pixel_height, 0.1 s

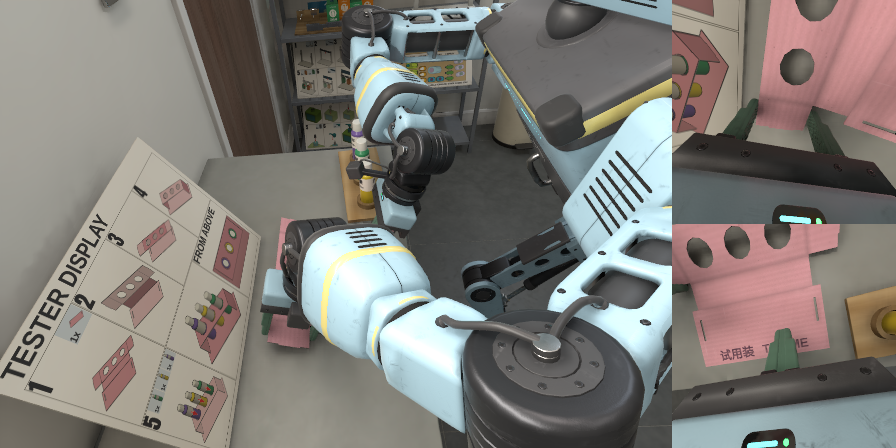R 18 546 504, -41 91 -2, -5 0 100, 0. L -125 568 338, -33 94 -1, 94 33 1, 68. Base. Camera 594, -6 70 71, 100 9 0

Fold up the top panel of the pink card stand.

R370240048 L291325033500501516496 B500500500
